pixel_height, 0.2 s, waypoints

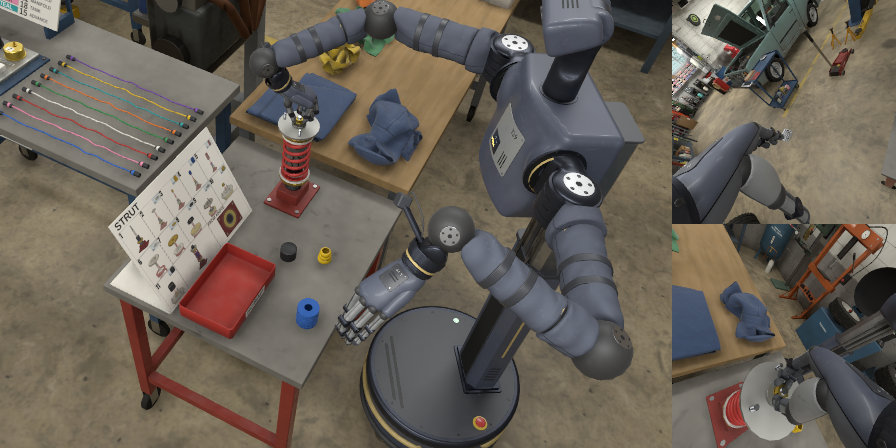R 37 1197 1403, 0 100 0, 98 0 20, 11, tips 15 33 124, 24 57 125, 7 61 125, -10 43 56, -22 41 51. L 171 961 626, 0 100 0, 87 0 50, 96, tips 15 12 123, 21 -106 124, 4 -106 125, -13 -107 122, -28 -104 102. Base. Camera 1512, 9 76 65, 99 -11 0

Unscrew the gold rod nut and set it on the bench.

R299116316500500500489t499514496i499495499m500493497r500500500l501499501 L370314551 B500500500
